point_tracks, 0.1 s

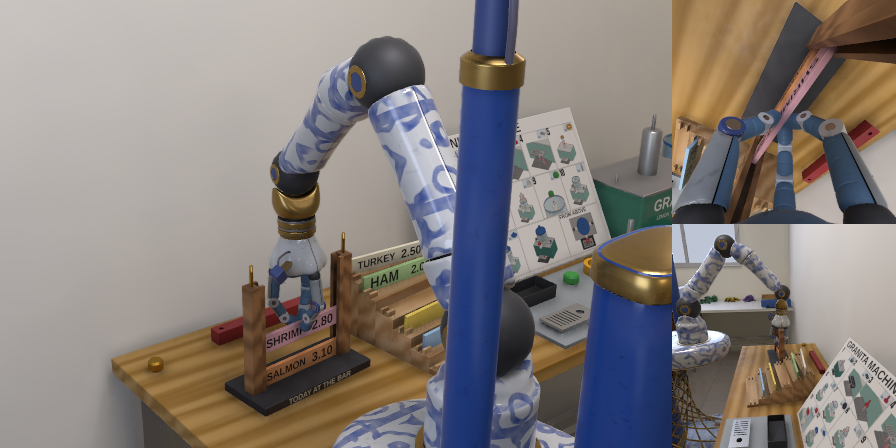R -58 156 1614, 2 94 33, -68 -23 69, 3, tips 0 -12 146, 6 5 144, -6 5 143. Base. Camera 865, 1 -92 -38
0: (296.6, 249.9, 1.575)
1: (303.6, 321.6, 1.606)
2: (294.3, 317.4, 1.622)
3: (0.000, -0.012, 0.146)
4: (0.006, 0.005, 0.144)
5: (-0.006, 0.005, 0.143)
base: (0.000, 0.000, 0.000)

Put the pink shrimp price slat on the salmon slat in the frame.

0: (296.7, 261.7, 1.582)
1: (303.0, 332.4, 1.615)
2: (294.8, 328.7, 1.629)
3: (0.000, 0.000, 0.140)
4: (-0.004, -0.002, 0.137)
5: (0.003, -0.002, 0.137)
